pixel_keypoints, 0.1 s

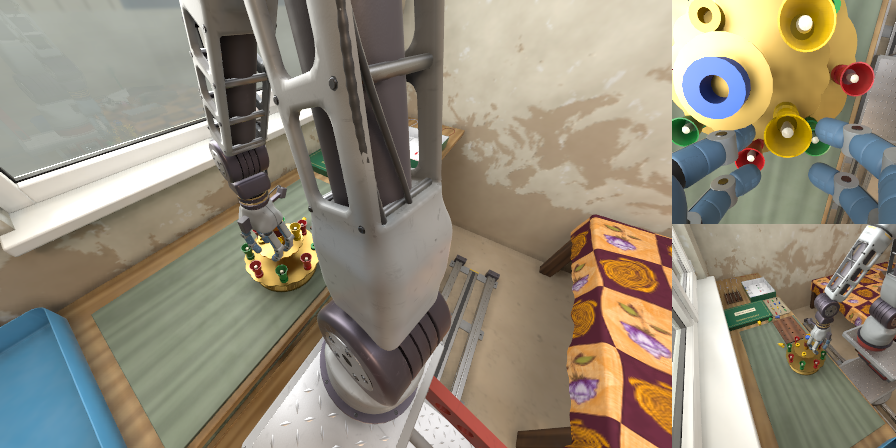R -166 60 570, 1 71 70, 89 31 -33, 42, tips 18 -28 146, 18 30 146, -18 26 146, -18 -26 146. Base. Head -53 45. Camera 623, 0 -71 -71

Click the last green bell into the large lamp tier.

R419461446423513453440525456t500499499i500498500m500500500r500499500 B500500500
